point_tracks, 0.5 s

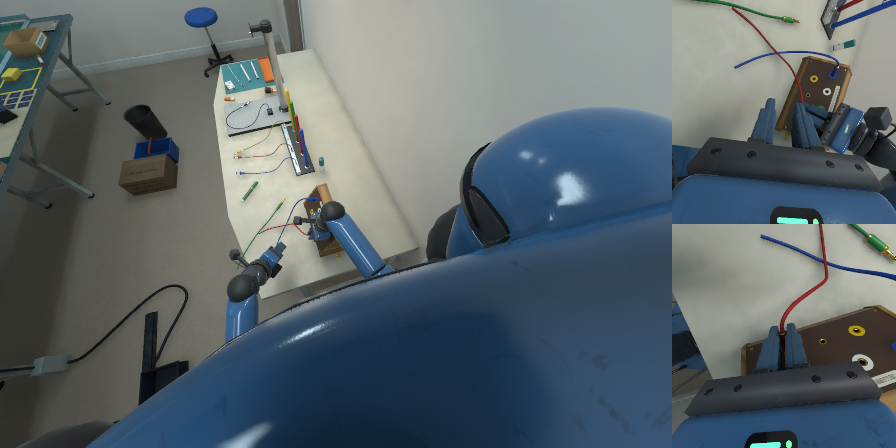R -93 43 876, -37 34 86, -20 -94 28, 11. L -197 89 774, 17 -34 93, 63 -69 -36, 26. Camera 1685, 0 -44 -90
0: (321.0, 223.7, 0.772)
1: (311.8, 237.7, 0.872)
2: (310.5, 230.2, 0.880)
10: (261.6, 266.6, 0.663)
11: (281.6, 244.3, 0.765)
12: (274.5, 252.9, 0.782)

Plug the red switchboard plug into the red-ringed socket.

0: (320.6, 223.9, 0.772)
1: (311.9, 240.3, 0.868)
2: (309.7, 228.2, 0.882)
10: (261.4, 266.7, 0.662)
11: (281.4, 244.4, 0.765)
12: (274.3, 253.0, 0.782)
